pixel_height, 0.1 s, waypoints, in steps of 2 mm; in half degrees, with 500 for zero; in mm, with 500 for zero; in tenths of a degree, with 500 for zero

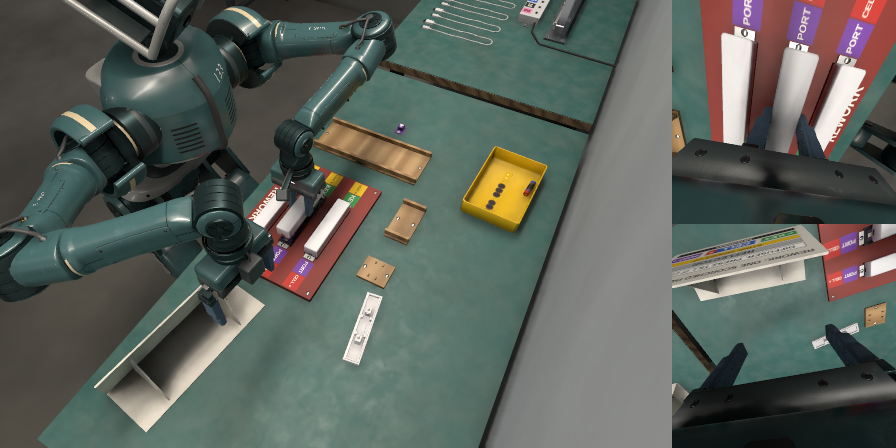R -156 688 394, 0 100 0, 56 0 83, 110. L -89 856 709, 0 100 0, -87 0 49, 33. Base. Camera 1682, -1 79 61, 100 1 0

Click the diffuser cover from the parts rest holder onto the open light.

R244288497 L301210404500500500489 B500500500
